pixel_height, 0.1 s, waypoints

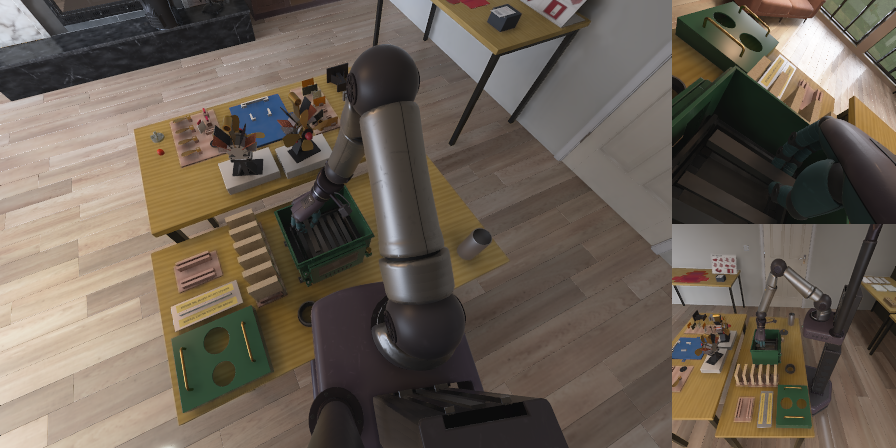R -87 798 414, 0 100 0, -91 0 -41, 10, tips 15 35 124, 24 61 125, 6 60 125, -10 42 56, -22 42 51. Base. Camera 981, 0 88 47, 100 0 0

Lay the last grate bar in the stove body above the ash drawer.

R308232137500500500490t502520492i499491497m499490496r501499500l500500500 B500500500
